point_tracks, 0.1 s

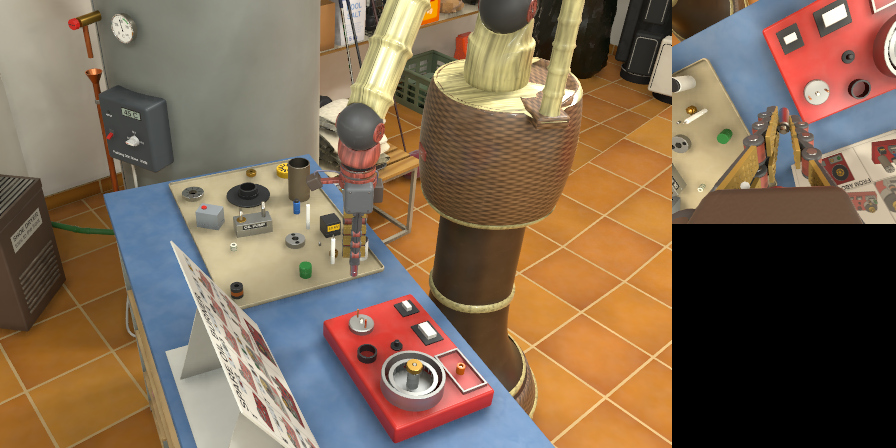R 36 56 1345, -2 81 58, 6 58 -81, 13. Base. Camera 997, 2 -82 -57
0: (355.6, 201.0, 1.275)
1: (352.7, 246.4, 1.358)
2: (354.0, 256.9, 1.331)
base: (0.000, 0.000, 0.000)

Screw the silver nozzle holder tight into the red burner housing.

0: (361.3, 216.8, 1.253)
1: (355.8, 263.6, 1.333)
2: (361.6, 271.7, 1.313)
